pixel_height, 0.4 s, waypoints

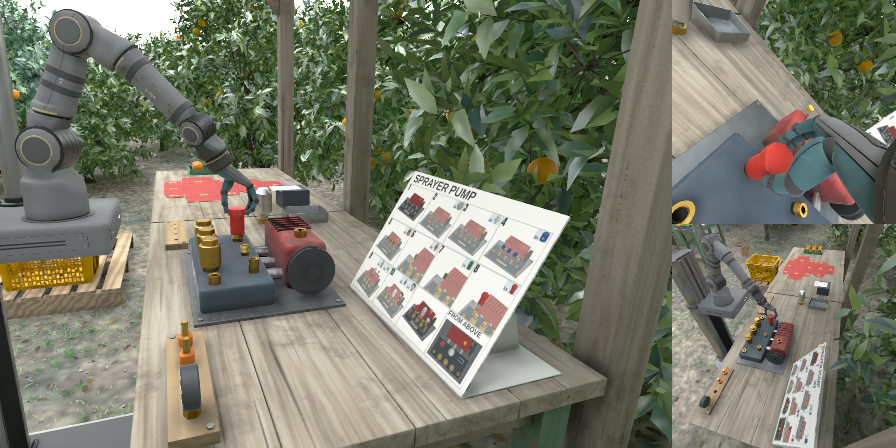R -241 270 1087, -10 99 -4, 93 11 34, 38, tips 11 14 104, 20 64 105, 6 65 105. Base. Camera 412, 1 27 96, 100 -3 0

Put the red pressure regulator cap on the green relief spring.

R236209140500583500485t504528492i498486497m499486496 B500500500
